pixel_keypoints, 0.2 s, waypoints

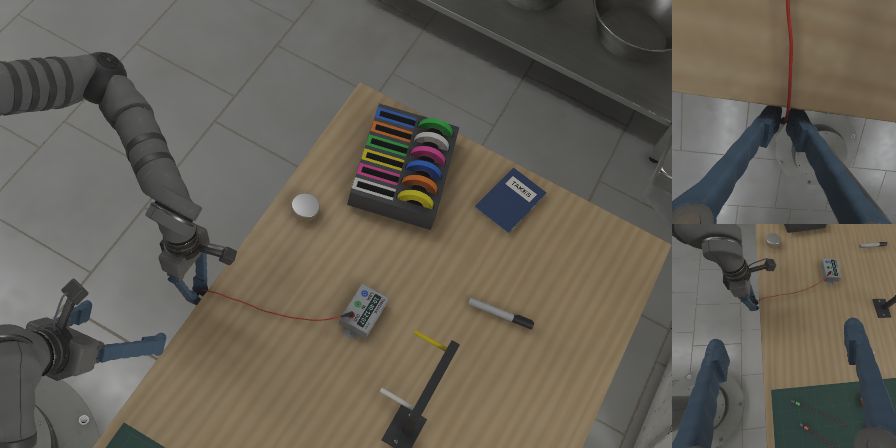R -325 157 1517, 40 -9 91, 88 32 -36, 124. L -272 136 1966, 5 63 77, -49 69 -53, 7. Camera 2615, 12 -50 -86

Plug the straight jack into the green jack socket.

L350546500358607501364596499
